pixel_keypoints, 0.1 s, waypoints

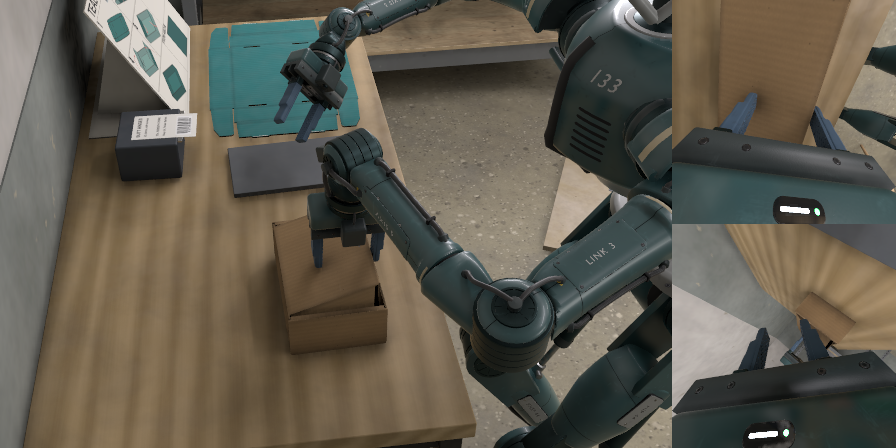R -73 -163 1486, -38 85 -36, 63 53 57, 44. L 15 45 1298, -3 62 78, 99 -10 12, 73. Base. Camera 970, -2 -77 -64

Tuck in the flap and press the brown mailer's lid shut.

R472266507421333523444364520 L516479508547550507481562508 B499500500
